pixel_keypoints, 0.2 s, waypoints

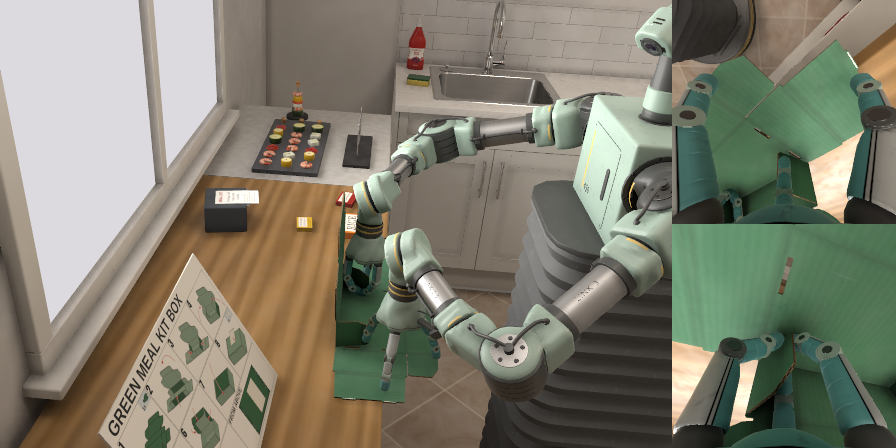R 59 150 1540, -8 88 47, -28 43 -86, 0, tips 0 -8 145, 3 5 145, -6 3 145. L 117 259 1308, -5 88 48, -31 44 -84, 142, tips 0 82 146, 71 -41 146, -70 -40 147. Base. Camera 1765, 5 -88 -48

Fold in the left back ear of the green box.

R528540507527597514523613500t500521487i474482477m527485478 L556603527543716527558642525t500500500i500500500m500499499 B500500500
